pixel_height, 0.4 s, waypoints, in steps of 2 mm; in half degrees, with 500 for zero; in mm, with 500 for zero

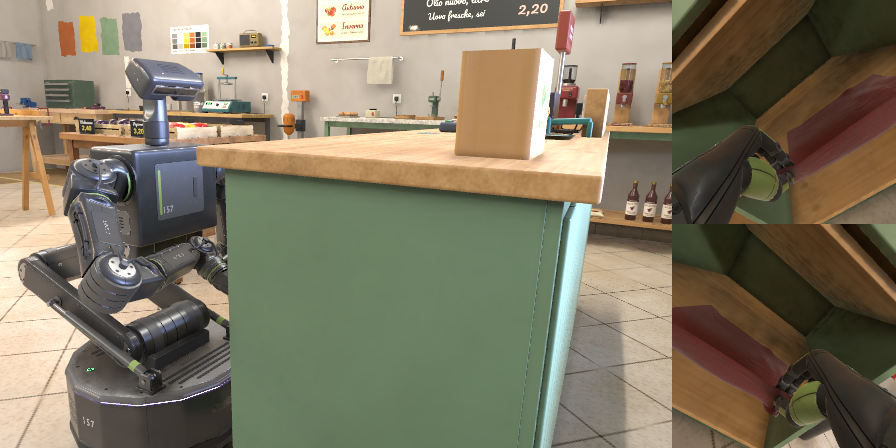R -179 496 1090, 31 94 -15, 82 -34 -46, 0, tips 16 39 123, 21 54 125, 4 54 124, -12 49 122, -27 51 110. L -64 493 1297, 30 94 -16, -82 34 45, 0, tips 16 -39 124, 22 -53 126, 4 -53 125, -13 -47 122, -27 -49 110. Camera 948, 1 23 97, 100 -2 0

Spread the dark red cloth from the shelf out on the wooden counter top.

R245323222499499501501t501507497i499496498m500498499r500500500l500501500 L299291223500500500500t500491497i499506498m500501499r500500500l500500500
